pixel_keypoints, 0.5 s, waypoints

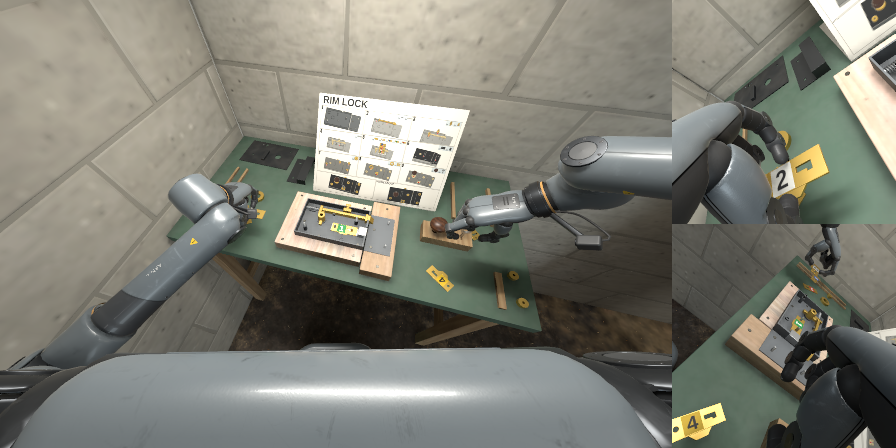R 299 30 513, 0 53 85, -97 -21 13, 26, tips 17 17 108, 27 75 109, 6 44 75, -13 40 66. L -245 -31 629, -8 53 84, -5 84 -53, 17, tips 18 -23 108, 26 -68 110, 6 -44 64, -14 -42 57. Base. Camera 1453, 0 -55 -84

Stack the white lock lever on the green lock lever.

R661471501t500500500i500500500m500500499r500500499 L453445492454491501455481488t500496498i500506498m500499499r500500500 B500500500
